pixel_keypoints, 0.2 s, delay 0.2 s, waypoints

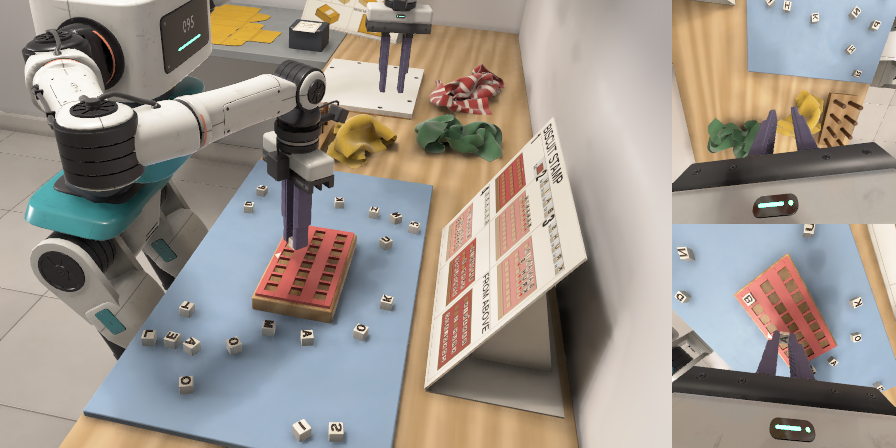R -66 21 1003, -5 84 54, 59 46 -66, 17. L 119 -296 1308, -5 84 55, -100 -2 -6, 27. Base. Camera 664, 5 -84 -55

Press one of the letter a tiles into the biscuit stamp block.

R459396549453488536463492556 L560208500543292500565293500 B501500500
